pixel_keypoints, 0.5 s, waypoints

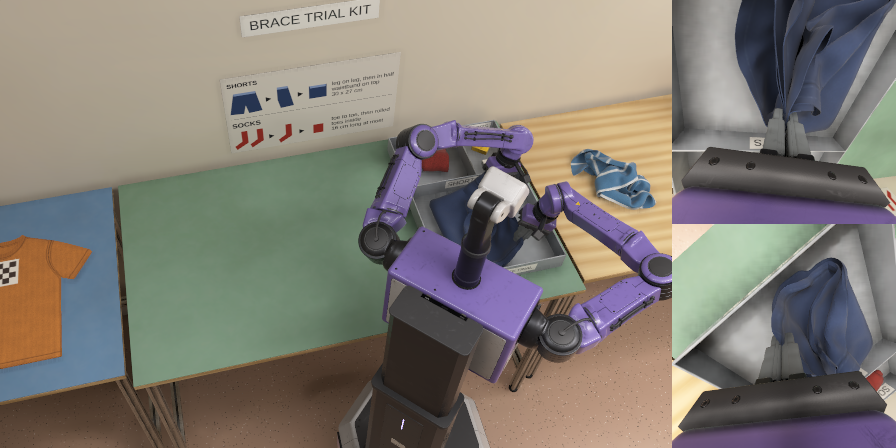R 538 37 2065, -31 52 80, -93 -35 -13, 5. L 470 -108 2166, -25 65 72, -91 10 -40, 7. Base. Camera 1770, 1 -60 -80

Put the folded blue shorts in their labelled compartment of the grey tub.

R711495519690526518685523518 L675415519655455518659455516 B500500500
